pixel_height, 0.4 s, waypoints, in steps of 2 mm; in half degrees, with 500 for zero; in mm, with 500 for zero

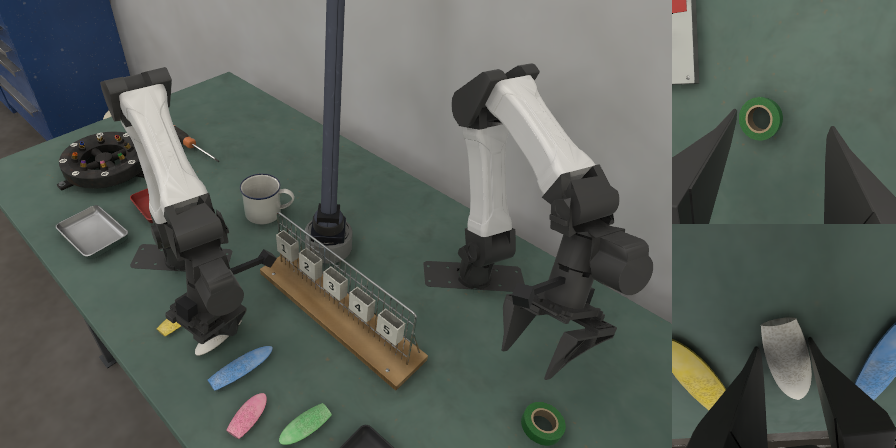R -189 770 563, -10 99 -13, 80 0 -60, 40. L 291 655 424, -19 87 -45, -52 31 80, 75. Camera 1633, 1 68 73, 100 -1 0

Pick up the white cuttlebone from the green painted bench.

R225323431500501501495
